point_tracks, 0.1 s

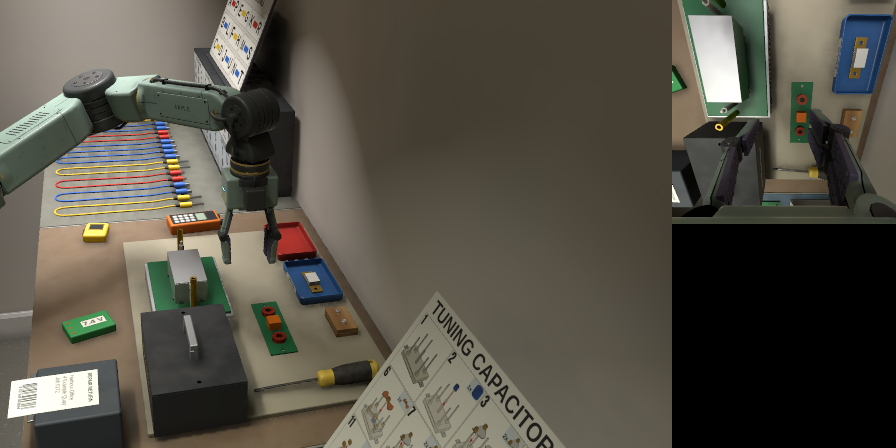R -149 47 1209, -7 89 46, 95 -8 31, 62. Base. Camera 750, 7 -89 -45
0: (248.6, 186.2, 1.155)
1: (223.6, 252.6, 1.197)
2: (270.8, 248.0, 1.222)
base: (0.000, 0.000, 0.000)

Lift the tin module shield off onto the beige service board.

0: (222.3, 180.5, 1.168)
1: (194.3, 246.6, 1.208)
2: (248.7, 241.8, 1.238)
